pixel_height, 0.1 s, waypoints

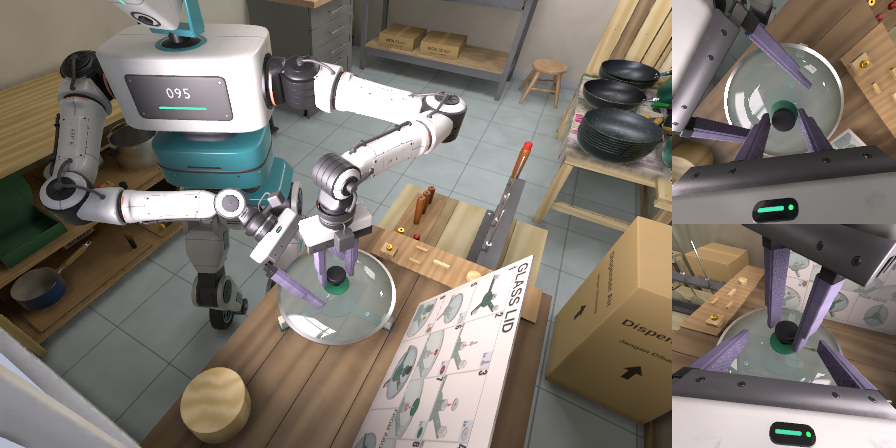R -12 635 471, 77 55 -31, -37 0 -93, 128. L 0 617 465, 0 100 0, 91 0 42, 52. Base. Camera 716, 0 71 71, 100 0 0

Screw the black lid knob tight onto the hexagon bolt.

R329279070501499503500 L336274098500418500500 B500500500
